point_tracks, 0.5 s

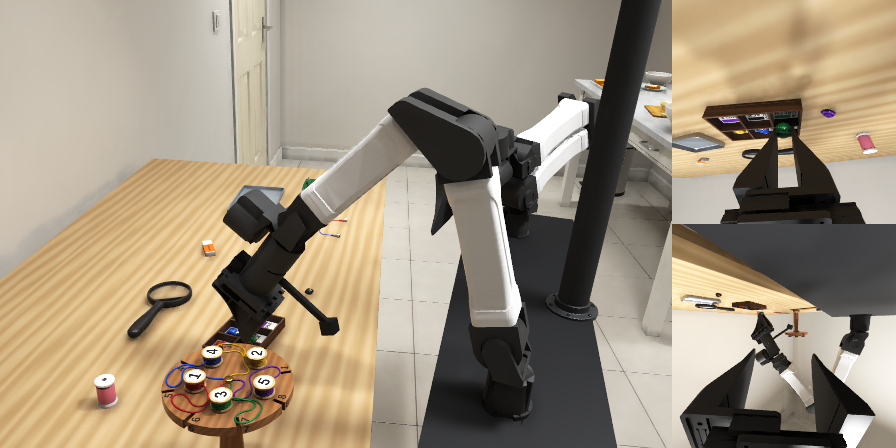R 224 20 1153, -66 51 -55, 71 21 -67, 75. L -140 179 970, -54 67 51, -35 37 -86, 19. Camera 609, 3 -91 -41
0: (483.1, 203.0, 1.219)
1: (430.4, 228.1, 1.185)
2: (471.7, 239.1, 1.121)
10: (285.8, 288.1, 0.908)
11: (243.3, 339.2, 0.953)
12: (254.6, 326.6, 0.987)

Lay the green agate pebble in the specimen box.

0: (483.1, 203.0, 1.219)
1: (430.4, 228.1, 1.185)
2: (471.6, 239.1, 1.121)
10: (282.6, 292.7, 0.909)
11: (240.6, 343.4, 0.955)
12: (251.8, 331.0, 0.987)
